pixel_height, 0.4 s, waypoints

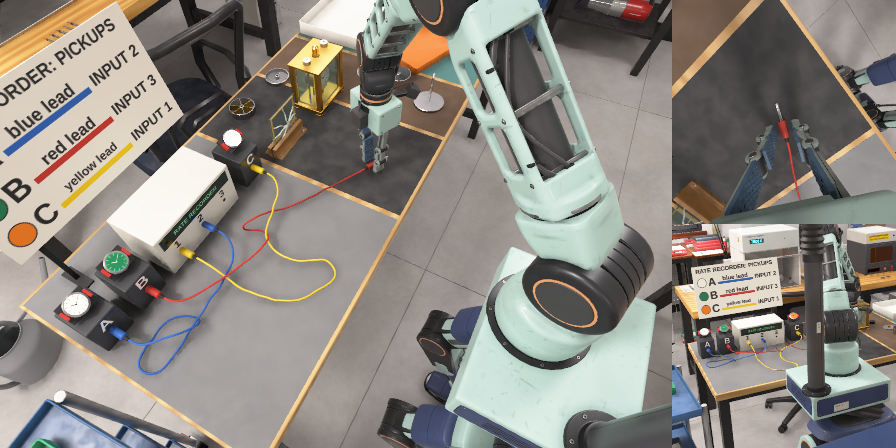R 67 717 658, 2 100 1, 58 0 -81, 28. Base. Camera 745, -2 83 55, 100 3 0

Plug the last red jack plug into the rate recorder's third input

R372159023500500500500 B500500500
